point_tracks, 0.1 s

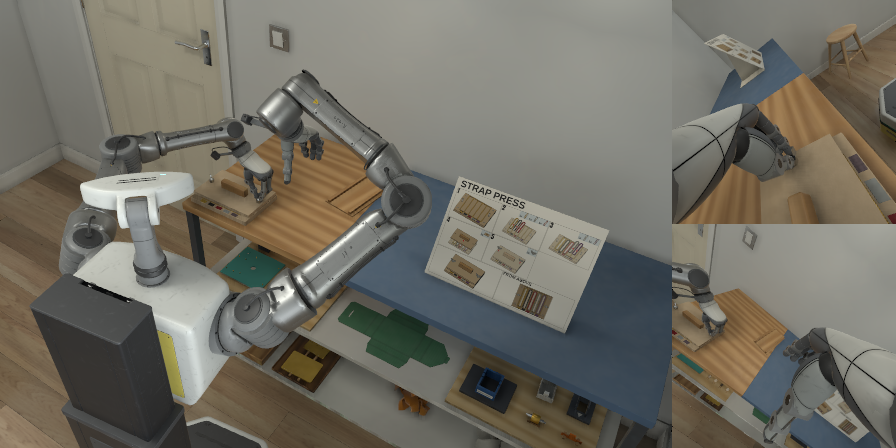R -96 -144 1482, -4 77 64, 45 -56 70, 104, tips 9 -10 133, 25 112 135, 7 113 135, -11 113 131. L -251 -93 1947, -4 77 64, -90 -30 31, 0, tips 17 -44 134, 22 -63 137, 6 -50 132, -11 -47 60. Base. Camera 1258, 4 -76 -65
0: (296.3, 122.3, 1.405)
1: (283.5, 177.3, 1.439)
2: (308.3, 152.7, 1.525)
3: (0.009, -0.010, 0.133)
4: (0.025, 0.112, 0.135)
5: (0.007, 0.113, 0.135)
6: (-0.011, 0.113, 0.131)
10: (255.9, 163.7, 1.871)
11: (255.0, 193.5, 1.950)
12: (260.3, 195.3, 1.944)
13: (0.017, -0.044, 0.134)
14: (0.022, -0.063, 0.137)
15: (0.006, -0.050, 0.132)
16: (-0.011, -0.047, 0.060)
base: (0.000, 0.000, 0.000)

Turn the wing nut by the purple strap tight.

0: (296.5, 122.3, 1.405)
1: (283.7, 177.3, 1.439)
2: (308.5, 152.7, 1.525)
10: (256.2, 163.7, 1.871)
11: (255.2, 193.5, 1.951)
12: (260.5, 195.3, 1.945)
13: (0.016, -0.070, 0.122)
14: (0.020, -0.035, 0.124)
15: (0.005, -0.039, 0.125)
16: (-0.011, -0.046, 0.061)
base: (0.000, 0.000, 0.001)
